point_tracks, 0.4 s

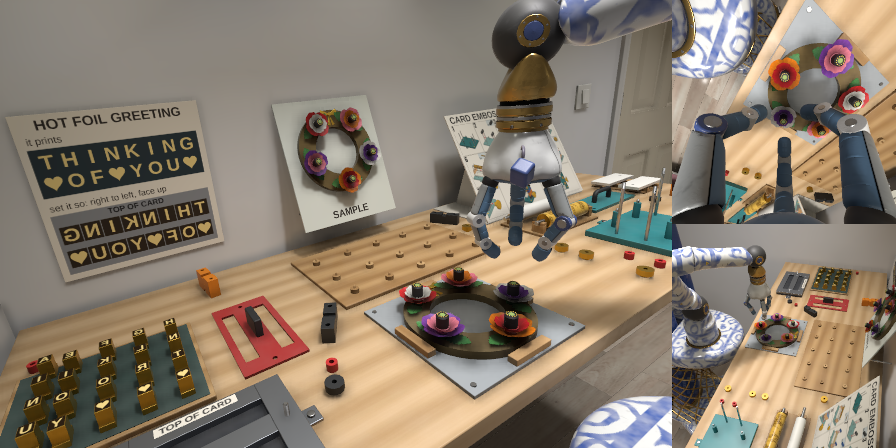R 238 27 499, 10 94 32, -59 -20 78, 44, tips 0 -30 146, 26 15 147, -26 16 146. Base. Camera 344, -9 -94 -32
0: (520.1, 152.1, 0.460)
1: (539.5, 249.3, 0.473)
2: (492.7, 237.4, 0.524)
3: (0.000, -0.030, 0.146)
4: (0.026, 0.015, 0.147)
5: (-0.026, 0.016, 0.146)
base: (0.000, 0.000, 0.000)

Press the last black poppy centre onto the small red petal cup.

0: (520.5, 139.7, 0.464)
1: (540.0, 236.4, 0.477)
2: (493.6, 225.8, 0.527)
3: (0.000, -0.030, 0.147)
4: (0.025, 0.015, 0.147)
5: (-0.026, 0.015, 0.146)
